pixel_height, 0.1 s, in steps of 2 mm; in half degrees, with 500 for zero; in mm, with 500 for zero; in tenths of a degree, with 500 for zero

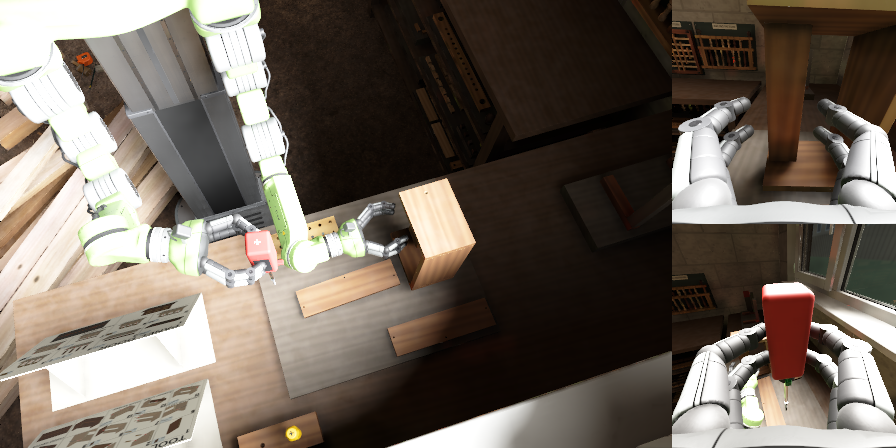R -151 860 302, 98 18 -3, -3 0 -100, 35, tips 19 -23 145, 18 28 146, -18 28 146, -18 -23 144. L 126 1224 500, 95 -1 30, 30 -1 -95, 74, tips 19 45 147, 18 -45 146, -18 -45 147, -18 45 147. Base. Camera 2208, -2 92 38, 100 2 0

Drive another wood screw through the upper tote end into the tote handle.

R258252675500500500485t500538479i498446467m498446468r498549465 L397226486501500501501t500500500i500500500m500500500r500500500 B500500500
